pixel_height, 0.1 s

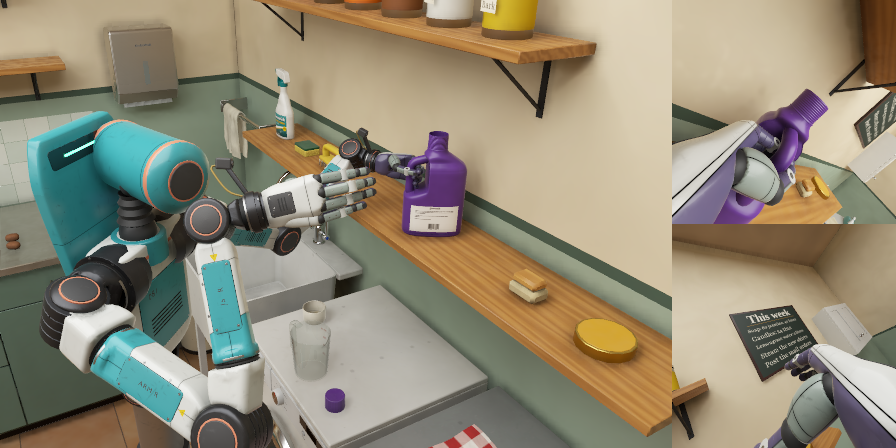R 11 361 889, 73 8 68, 64 -43 -64, 93, tips 15 -10 122, 21 103 119, 4 105 123, -13 105 119, -28 101 98. L 211 575 1466, 30 10 -95, -95 1 -30, 0, tips 21 -48 117, 24 -58 121, 7 -49 115, -13 -54 114, -28 -62 108. Camera 1202, 0 44 90, 100 0 0

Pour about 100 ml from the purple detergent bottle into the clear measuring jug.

R340180841500500500500 L412173628499500501500t502467475i497517493m499511491r503515491l503514496
